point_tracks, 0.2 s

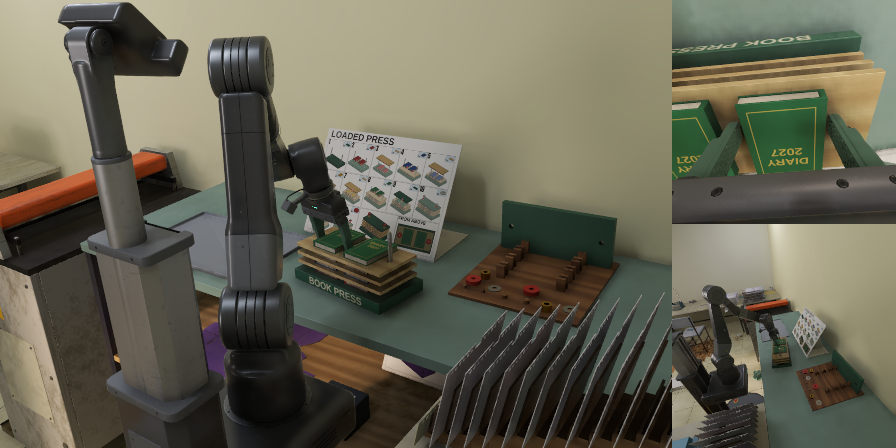R -5 37 1597, 25 82 52, -69 -23 69, 83. Base. Camera 760, -7 -92 -39
0: (319.8, 195.7, 1.534)
1: (348.4, 244.1, 1.561)
2: (318.2, 233.2, 1.632)
base: (0.000, 0.000, 0.000)

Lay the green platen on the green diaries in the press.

0: (317.4, 190.7, 1.526)
1: (346.1, 239.5, 1.553)
2: (315.9, 228.8, 1.624)
